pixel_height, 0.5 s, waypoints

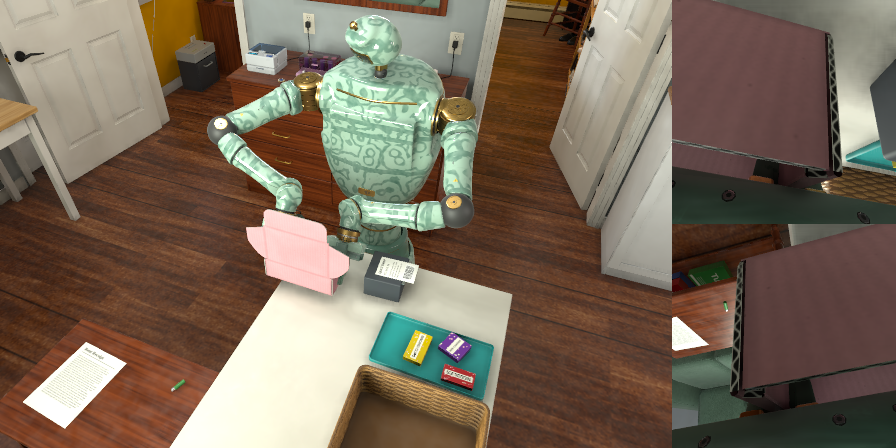R -198 1024 1009, -24 79 -56, 92 1 -39, 9. L -6 1024 926, -24 78 -57, 92 0 -38, 9. Base. Camera 1088, -1 66 75, 100 1 0

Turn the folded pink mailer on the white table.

R274267027500500500499 L336287026500498500499 B500501499
